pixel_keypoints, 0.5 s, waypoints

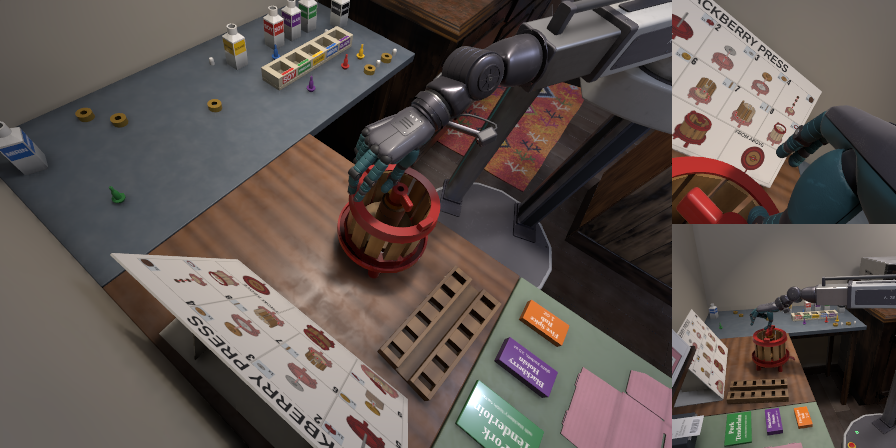R 60 -62 551, -37 65 66, -72 24 -65, 55, tips 21 14 121, 23 84 123, 6 84 123, -8 32 78, -18 32 70. Base. Camera 641, 10 -52 -85

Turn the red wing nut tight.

R604357526577440523559462505t491496500i500500500r500500499l500500500 B500500500
